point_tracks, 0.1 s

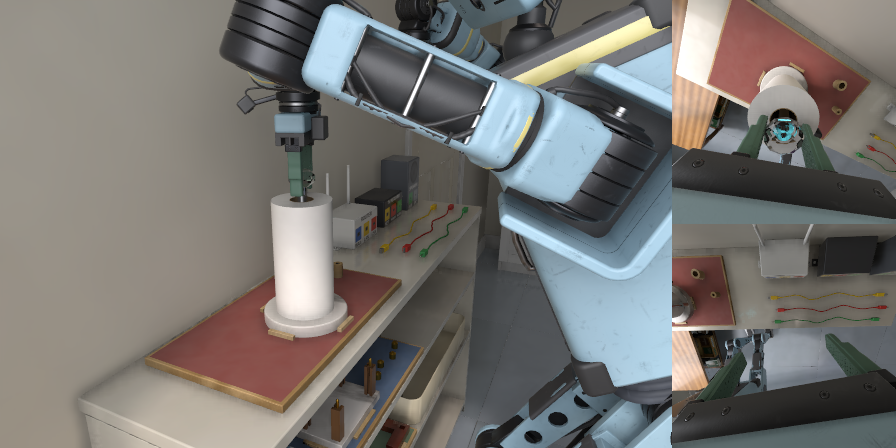R 179 -284 1153, 1 95 30, 27 -29 92, 110. L -58 -65 824, 2 95 30, 21 -30 93, 45. Base. Camera 446, -1 -95 -30
0: (413.6, 47.2, 1.117)
1: (407.9, 103.5, 1.094)
2: (415.3, 99.9, 1.213)
10: (297.8, 110.7, 0.788)
11: (305.7, 179.8, 0.855)
12: (295.0, 188.6, 0.794)
base: (0.000, 0.000, 0.000)

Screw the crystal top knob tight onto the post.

0: (413.7, 46.9, 1.117)
1: (407.9, 103.3, 1.093)
2: (415.3, 99.7, 1.213)
10: (297.8, 110.7, 0.788)
11: (312.1, 181.1, 0.844)
12: (288.4, 187.1, 0.805)
